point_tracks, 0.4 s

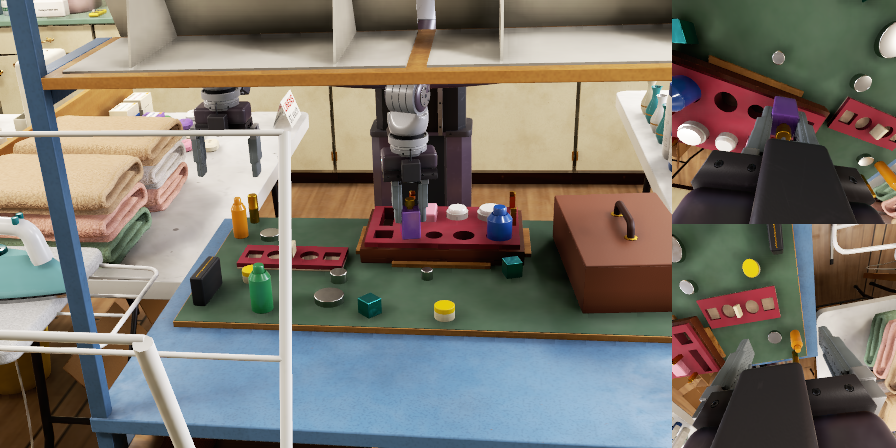R -198 -103 1641, 6 91 41, -98 -1 17, 94. L 134 -18 1604, 5 92 40, -100 6 0, 33. Base. Camera 750, -6 -91 -40
0: (221.1, 105.1, 1.592)
1: (257.9, 167.6, 1.631)
2: (198.8, 167.4, 1.651)
10: (407.6, 150.2, 1.557)
11: (394.3, 213.8, 1.604)
12: (423.7, 212.0, 1.605)
base: (0.000, 0.000, 0.000)

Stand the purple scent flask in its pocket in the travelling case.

0: (221.1, 105.1, 1.592)
1: (258.0, 167.7, 1.631)
2: (198.8, 167.4, 1.651)
10: (382.2, 145.5, 1.596)
11: (372.3, 206.7, 1.647)
12: (396.4, 206.8, 1.641)
